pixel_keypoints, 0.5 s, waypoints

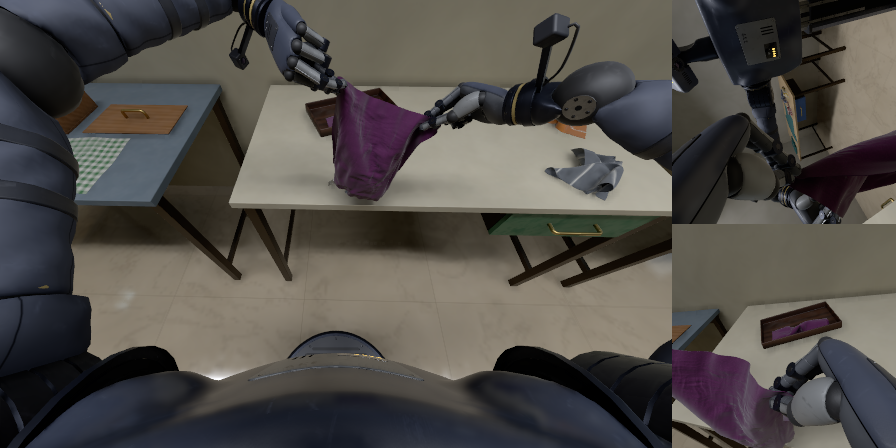R 183 -203 454, -76 30 58, 8 -84 54, 0, tips 16 40 125, 23 48 125, 6 48 126, -10 43 56, -22 42 51. L 1 -241 386, 89 26 38, 2 -84 54, 0, tips 13 -44 124, 24 -46 124, 7 -53 127, -10 -43 56, -22 -42 51. Base. Head 0 57. Camera 1402, 0 -54 -84

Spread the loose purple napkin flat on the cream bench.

R669275459599347479597338480t502531485i496485493m498486491r500500500l500500500 L432232504499291516499300517t506472487i494512494m497518490r500500500l500500500 B500500500
